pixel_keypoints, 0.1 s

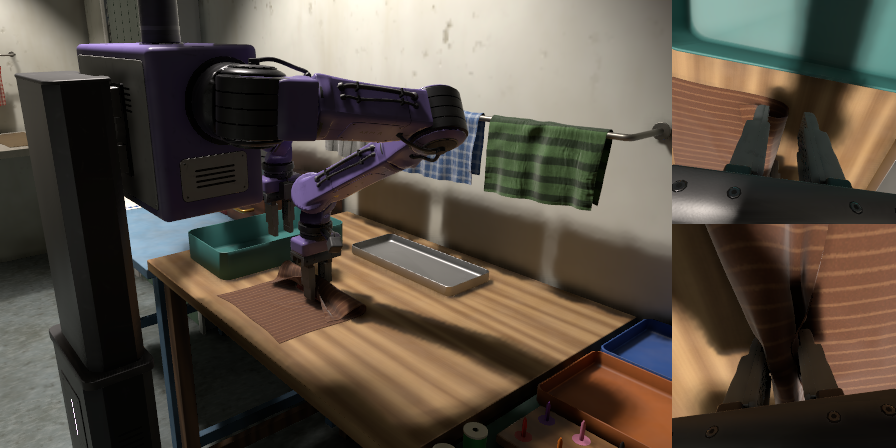R -40 139 1222, 1 95 32, -79 21 -58, 29. L -124 10 1309, 1 95 32, 79 -20 57, 29. Base. Camera 536, -1 -95 -32

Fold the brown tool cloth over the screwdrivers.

R479517500488593498472602501 B500500500
